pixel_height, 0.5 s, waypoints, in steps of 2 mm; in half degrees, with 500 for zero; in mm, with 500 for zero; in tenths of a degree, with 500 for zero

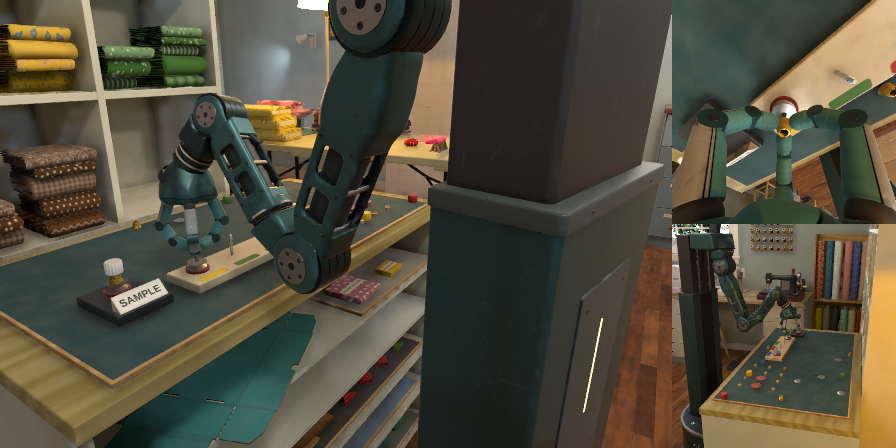R -248 301 755, 0 100 0, 97 0 -24, 15, tips 0 -16 136, 14 8 137, -14 8 136. Base. Camera 1145, 0 32 95, 100 1 0

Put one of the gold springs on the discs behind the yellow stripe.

R196260412500500500485t500501499i498498499m502499499
